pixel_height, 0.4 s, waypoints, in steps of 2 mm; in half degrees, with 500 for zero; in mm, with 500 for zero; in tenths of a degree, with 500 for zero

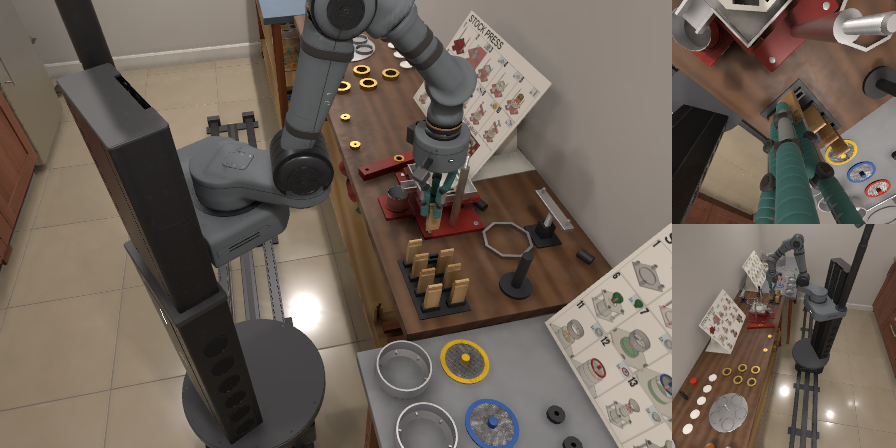R 192 713 729, 3 100 1, 98 -3 21, 14. Base. Camera 1648, -1 72 69, 100 1 0

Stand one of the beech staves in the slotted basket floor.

R438171481502500494486 B500500500
